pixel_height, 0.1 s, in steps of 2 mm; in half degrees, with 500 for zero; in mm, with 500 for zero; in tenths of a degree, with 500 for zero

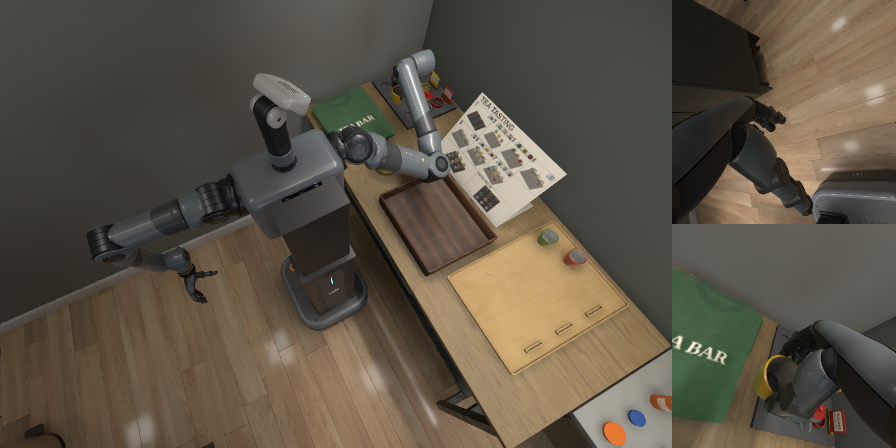R 220 941 1018, 0 100 -4, -25 3 97, 50, tips 17 12 124, 27 80 125, 6 79 125, -13 42 57. L -605 1317 321, 52 85 10, 51 -40 77, 96, tips 17 13 122, 29 -106 123, 6 -107 125, -18 -107 121. Base. Camera 2000, -4 91 41, 100 4 0

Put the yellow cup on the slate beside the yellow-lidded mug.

R398090530500500500485t501516498i499491499m500492498r500499500 L207284342 B509500530
